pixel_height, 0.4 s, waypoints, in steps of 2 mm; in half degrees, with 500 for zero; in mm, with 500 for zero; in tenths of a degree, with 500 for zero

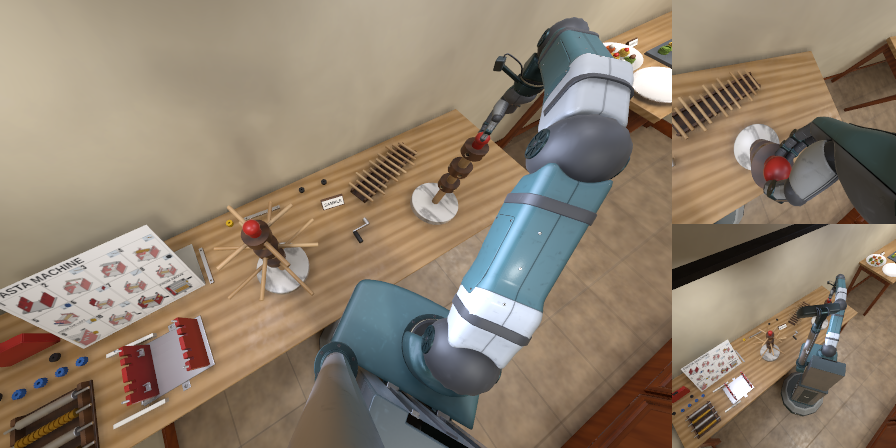R 434 503 522, -34 80 -50, 45 60 66, 33, tips 15 22 124, 24 69 125, 6 71 125. Base. Camera 1737, 0 90 43, 100 0 0

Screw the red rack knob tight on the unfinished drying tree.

R484136616500586500485t501508499i499498499m501496499 B500500500
